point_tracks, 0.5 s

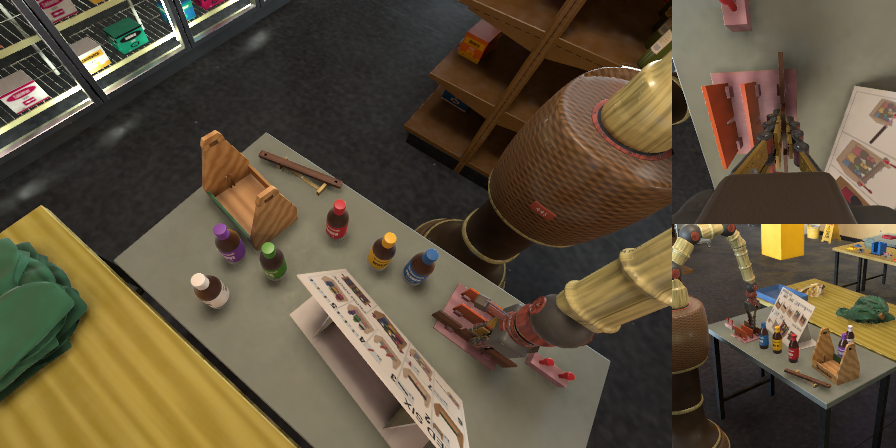R 341 277 730, -6 44 89, -61 69 -38, 5. Base. Camera 812, 6 -44 -89
0: (504.4, 331.8, 0.622)
1: (478.8, 333.5, 0.735)
2: (474.3, 342.2, 0.725)
base: (0.000, 0.000, 0.000)

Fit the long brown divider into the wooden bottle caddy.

0: (515.8, 326.9, 0.579)
1: (486.1, 330.5, 0.690)
2: (482.4, 337.8, 0.683)
